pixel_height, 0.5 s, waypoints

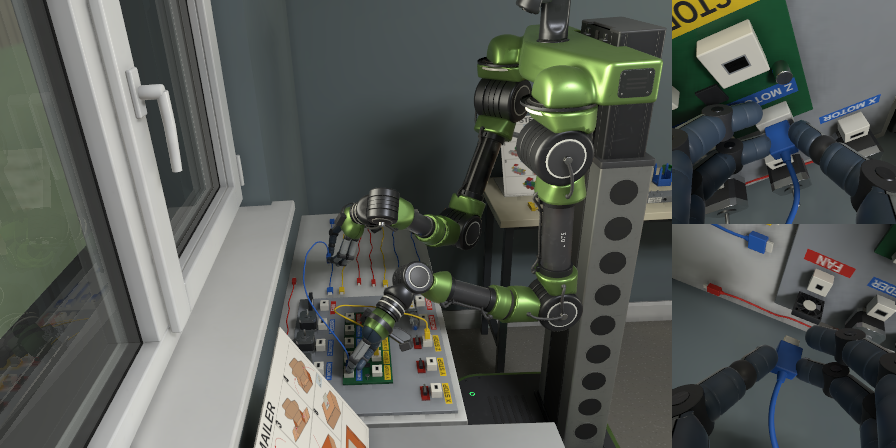R -63 713 1286, -50 86 12, 31 31 -90, 14, tips 0 -13 145, 12 23 147, -12 14 145. L -26 833 988, -53 84 -7, -37 -30 -88, 13, tips 0 12 145, 12 -23 146, -12 -15 144. Base. Camera 877, -3 44 90, 100 8 0

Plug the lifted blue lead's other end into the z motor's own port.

R332254164500500500486t500517493i500500500m500476487 L352365041500500498487t500482492i500500500m500523490 B500500500
